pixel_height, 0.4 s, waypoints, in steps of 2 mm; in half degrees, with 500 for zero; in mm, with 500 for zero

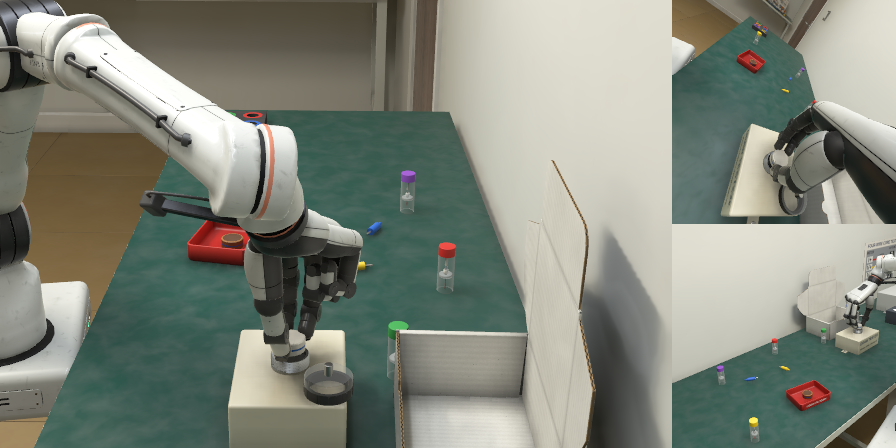R -49 559 975, 2 100 4, 31 -4 95, 26, tips 21 42 176, 34 89 178, 9 90 178, -14 60 80, -31 60 72. Camera 1472, 0 40 92, 100 -1 0

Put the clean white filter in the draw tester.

R288339452500500500485t501511497i499493498m500495498r500500500l501500500
